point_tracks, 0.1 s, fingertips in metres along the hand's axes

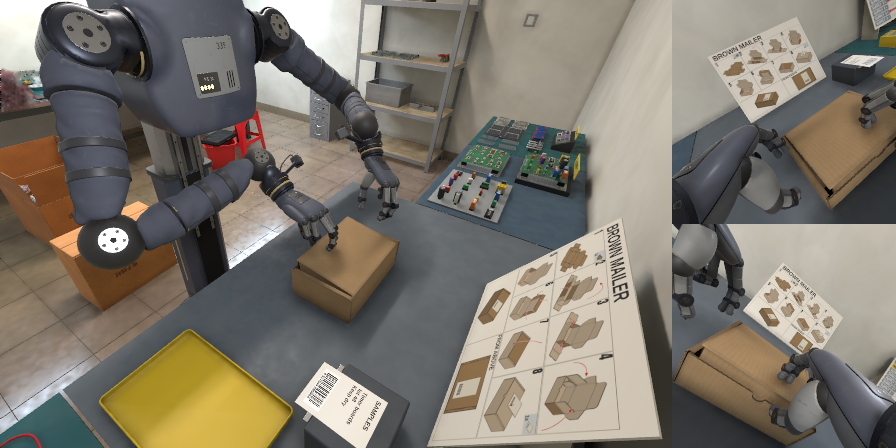R -36 42 734, 21 88 42, 81 8 -59, 38, tips 15 23 124, 24 74 125, 6 76 125, -10 40 62, -21 39 57. L 94 -35 821, -22 91 35, -70 -40 59, 50, tips 15 -14 124, 23 -79 125, 6 -79 125, -10 -40 66, -22 -39 60. Base. Camera 557, 5 -81 -58
0: (306.2, 193.4, 0.684)
1: (309.8, 239.8, 0.751)
2: (329.2, 242.6, 0.718)
3 thumb: (0.015, 0.023, 0.124)
4 index: (0.024, 0.074, 0.125)
5 middle: (0.006, 0.076, 0.125)
6 ring: (-0.010, 0.040, 0.062)
7 little: (-0.021, 0.039, 0.057)
10: (384.1, 164.1, 0.779)
11: (361.0, 204.4, 0.841)
12: (381.9, 214.5, 0.800)
13 thumb: (0.015, -0.014, 0.124)
14 index: (0.023, -0.079, 0.125)
15 middle: (0.006, -0.079, 0.125)
16 ring: (-0.010, -0.040, 0.066)
17 little: (-0.022, -0.039, 0.060)
base: (0.000, 0.000, 0.000)

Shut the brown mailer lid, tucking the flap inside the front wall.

0: (309.9, 198.3, 0.685)
1: (305.7, 241.1, 0.762)
2: (328.5, 247.8, 0.727)
3 thumb: (0.015, 0.016, 0.124)
4 index: (0.024, 0.077, 0.125)
5 middle: (0.006, 0.078, 0.125)
6 ring: (-0.010, 0.040, 0.065)
7 little: (-0.021, 0.039, 0.059)
10: (387.4, 163.9, 0.774)
11: (366.4, 204.2, 0.843)
12: (384.7, 214.7, 0.794)
13 thumb: (0.014, -0.015, 0.125)
14 index: (0.024, -0.080, 0.125)
15 middle: (0.006, -0.079, 0.126)
17 little: (-0.021, -0.039, 0.060)
